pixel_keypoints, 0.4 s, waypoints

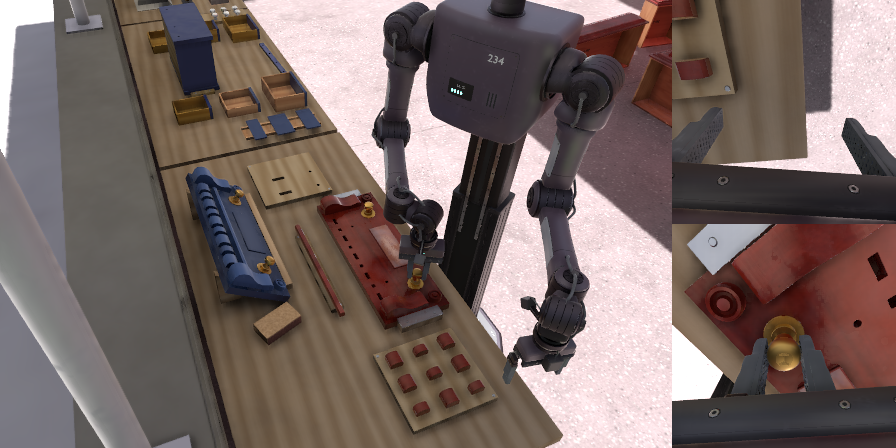R 219 135 1434, -1 73 68, -99 -11 10, 27. L 436 330 1179, -1 73 68, 98 -13 16, 110. Base. Camera 1137, 1 -73 -68

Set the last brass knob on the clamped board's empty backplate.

R585525501583572502576571500 L709672500720711500667727500 B500501500
